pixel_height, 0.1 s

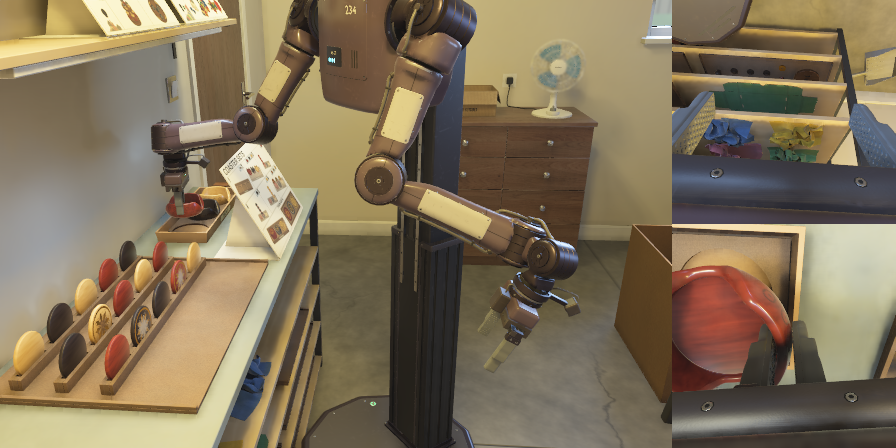R -475 591 1628, 0 100 0, 5 0 -100, 13. L 276 626 934, -45 89 6, -13 0 -99, 110. Base. Camera 696, -1 37 93, 100 2 0

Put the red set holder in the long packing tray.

R181208103501512499487 L488345070500500500500 B500500500
